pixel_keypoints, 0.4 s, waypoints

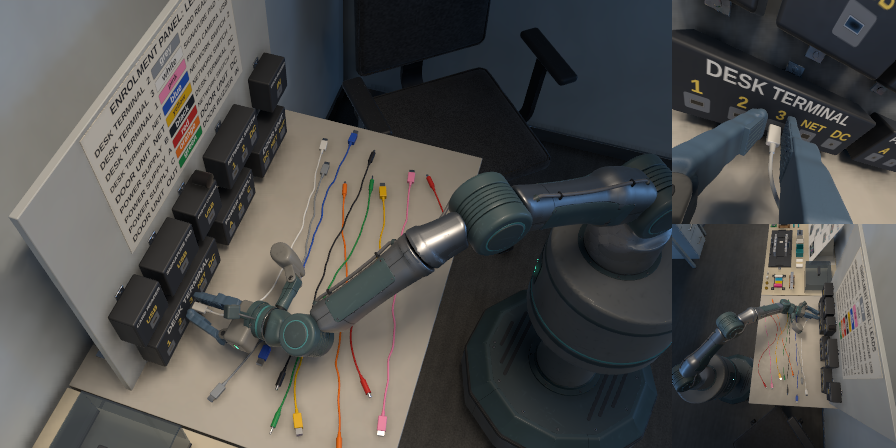R -259 149 1349, -84 -18 51, 41 -82 39, 22. Base. Camera 1254, -1 -57 -82

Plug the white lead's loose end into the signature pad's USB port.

R429625475375614478387586478 B500500500
